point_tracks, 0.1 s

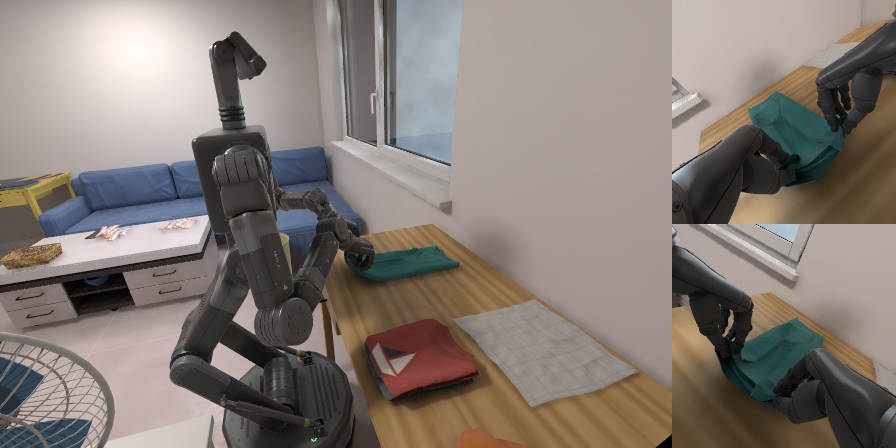R 76 133 1028, 2 80 60, 87 -31 38, 2, tips 15 35 125, 21 50 126, 4 54 125, -12 47 120, -28 49 109. L 50 91 1134, 13 98 15, -99 12 8, 0, tips 16 -39 125, 22 -53 126, 5 -56 126, -12 -53 120, -28 -49 109. Base. Camera 1362, -7 -92 -39
0: (358.5, 235.0, 0.956)
1: (354.7, 263.6, 1.024)
2: (360.1, 261.4, 1.032)
3: (0.015, 0.035, 0.125)
4: (0.021, 0.050, 0.126)
5: (0.004, 0.054, 0.125)
6: (-0.012, 0.047, 0.120)
7: (-0.028, 0.049, 0.109)
10: (344.5, 215.7, 1.116)
11: (345.8, 247.8, 1.134)
12: (351.2, 247.2, 1.133)
13: (0.016, -0.039, 0.125)
14: (0.022, -0.053, 0.126)
15: (0.005, -0.056, 0.126)
16: (-0.012, -0.053, 0.120)
17: (-0.028, -0.049, 0.109)
base: (0.000, 0.000, 0.000)

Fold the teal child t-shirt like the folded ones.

0: (362.6, 228.6, 0.950)
1: (358.4, 257.9, 1.018)
2: (363.4, 255.9, 1.026)
3: (0.019, 0.069, 0.110)
4: (0.019, 0.031, 0.117)
5: (0.004, 0.047, 0.121)
6: (-0.011, 0.046, 0.120)
10: (348.2, 209.8, 1.111)
11: (348.9, 242.1, 1.130)
12: (354.3, 241.6, 1.128)
13: (0.020, -0.074, 0.108)
14: (0.019, -0.033, 0.117)
15: (0.005, -0.046, 0.121)
16: (-0.012, -0.053, 0.121)
